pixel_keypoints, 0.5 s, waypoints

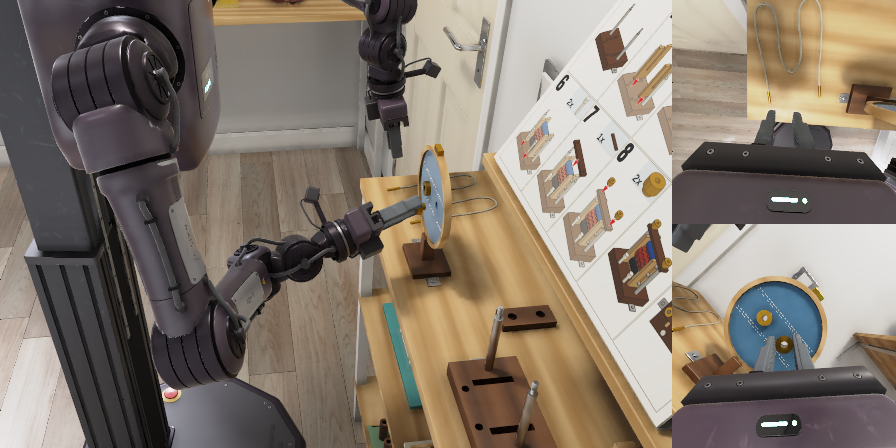R 126 -28 1140, 89 -40 21, 8 -31 -95, 24. L 115 -149 1334, 16 77 61, 13 60 -79, 24. Base. Camera 809, 1 -80 -60

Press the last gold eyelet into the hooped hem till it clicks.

R517515501580476491583469511 L551302500 B500500500
